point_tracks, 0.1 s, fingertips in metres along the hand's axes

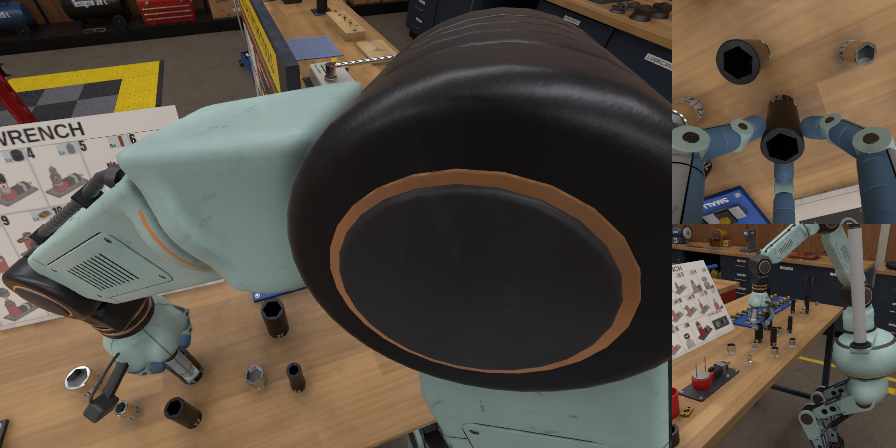R -244 206 488, -1 66 75, -81 -44 38, 34, tips 0 -26 146, 21 12 145, -22 13 145. Base. Camera 565, 0 -66 -75
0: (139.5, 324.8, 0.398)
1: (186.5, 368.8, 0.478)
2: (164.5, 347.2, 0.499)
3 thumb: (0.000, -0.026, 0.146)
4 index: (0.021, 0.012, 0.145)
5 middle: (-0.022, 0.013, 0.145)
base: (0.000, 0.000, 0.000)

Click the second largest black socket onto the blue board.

0: (140.0, 325.9, 0.399)
1: (183.3, 365.2, 0.483)
2: (168.6, 350.8, 0.497)
3 thumb: (0.000, -0.014, 0.142)
4 index: (0.007, 0.004, 0.139)
5 middle: (-0.008, 0.005, 0.139)
